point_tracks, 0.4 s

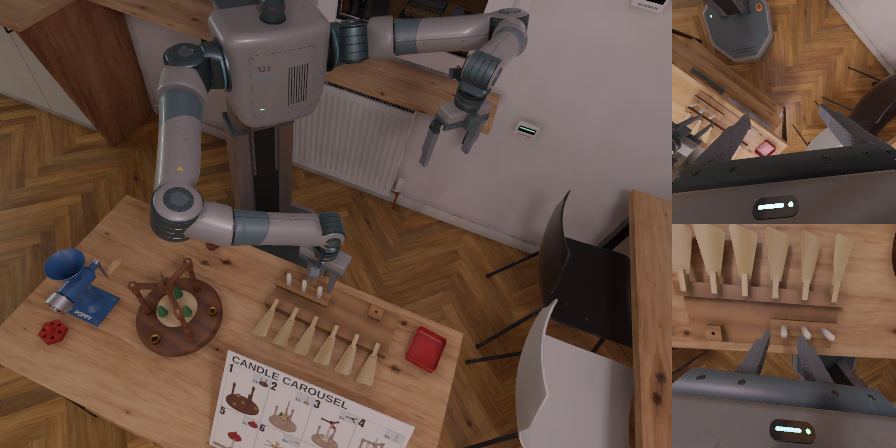R -42 166 1211, -10 59 80, -89 -42 20, 50. L 294 -187 1145, -10 59 80, 89 -30 33, 128. Base. Camera 1185, 10 -59 -80
0: (323.4, 259.6, 1.115)
1: (331.0, 287.0, 1.204)
2: (309.3, 275.9, 1.218)
10: (459.4, 118.4, 1.049)
11: (466.2, 146.8, 1.170)
12: (421.7, 160.3, 1.120)
base: (0.000, 0.000, 0.000)

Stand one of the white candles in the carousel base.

0: (323.1, 261.6, 1.122)
1: (330.8, 288.8, 1.211)
2: (309.3, 277.8, 1.225)
10: (459.3, 118.4, 1.049)
11: (466.2, 146.8, 1.170)
12: (421.6, 160.3, 1.121)
